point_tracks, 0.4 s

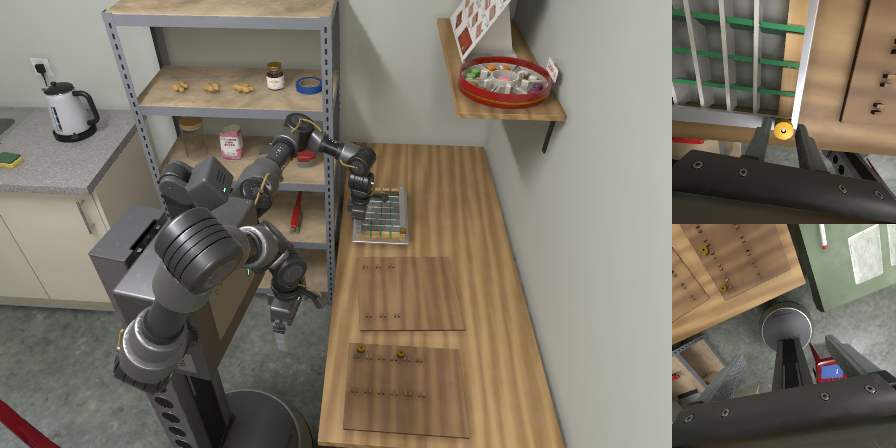R -104 236 1153, 1 75 66, -25 64 -73, 110. L 87 10 1813, 1 75 66, -20 64 -74, 33. Base. Camera 1268, -1 -75 -66
0: (286.9, 290.0, 1.074)
1: (299.1, 303.0, 1.200)
2: (281.3, 346.9, 1.105)
10: (359.6, 200.1, 1.734)
11: (357.6, 230.5, 1.793)
12: (359.9, 221.1, 1.833)
base: (0.000, 0.000, 0.000)

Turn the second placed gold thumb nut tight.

0: (286.8, 290.0, 1.073)
1: (299.0, 303.0, 1.200)
2: (281.2, 346.9, 1.105)
10: (359.5, 199.9, 1.734)
11: (363.7, 229.2, 1.797)
12: (353.9, 222.0, 1.828)
